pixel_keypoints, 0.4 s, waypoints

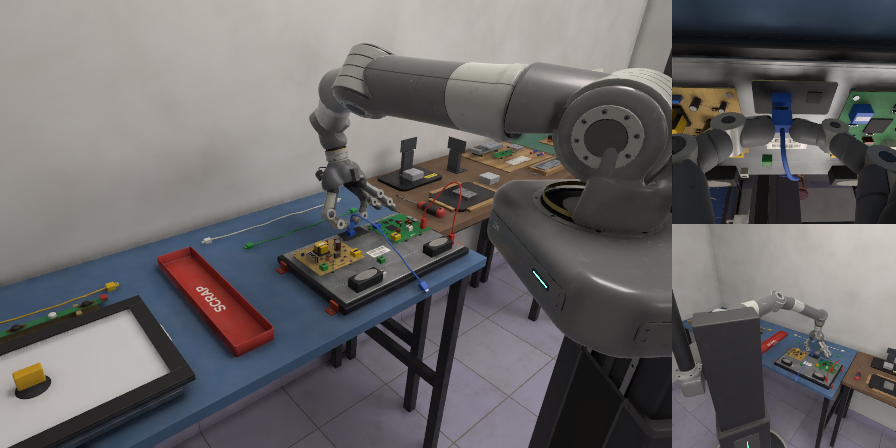R 42 2 1242, 21 95 24, 78 -31 55, 11, tips 0 -20 157, 30 127 155, 0 15 159, -30 126 155. Base. Camera 1447, 3 -89 -46

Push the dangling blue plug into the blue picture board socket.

R506438503512505505517502500t500520488i500499501m500469478r500500500 B500500500
